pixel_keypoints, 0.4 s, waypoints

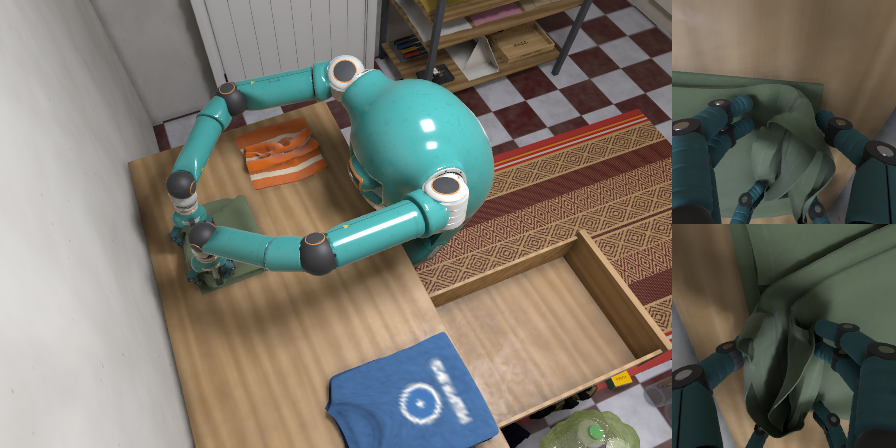R -406 45 1444, -6 61 79, 90 -31 32, 56, tips 0 -38 146, 12 36 147, -12 35 146. L -343 145 1388, -12 48 87, -89 33 -31, 57, tips 0 38 146, 12 -37 147, -12 -36 147. Base. Camera 2103, -2 -50 -86

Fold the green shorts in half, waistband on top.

R361481503344527490372518502t500500500i500501499m500501500 L380542505363579493387571500t500500500i500500500m500500500
